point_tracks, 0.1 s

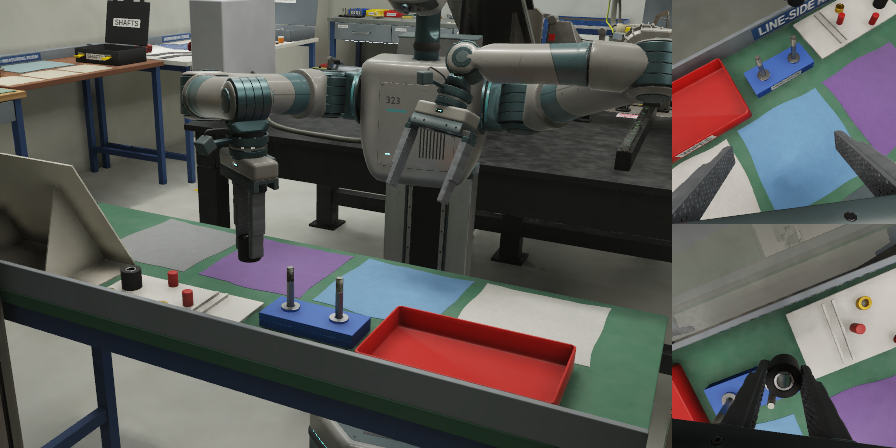R -151 39 1299, -2 94 34, -55 -30 78, 39. L 158 -69 1436, -37 93 3, -63 -27 72, 128. Base. Camera 645, 1 -94 -34
0: (247.5, 179.4, 1.258)
1: (256.5, 250.7, 1.276)
2: (240.9, 239.9, 1.322)
10: (439.7, 129.3, 1.432)
11: (390.5, 178.4, 1.489)
12: (445.2, 196.6, 1.382)
base: (0.000, 0.000, 0.000)

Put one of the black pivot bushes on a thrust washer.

0: (280.2, 179.3, 1.255)
1: (283.1, 247.1, 1.288)
2: (277.5, 243.4, 1.304)
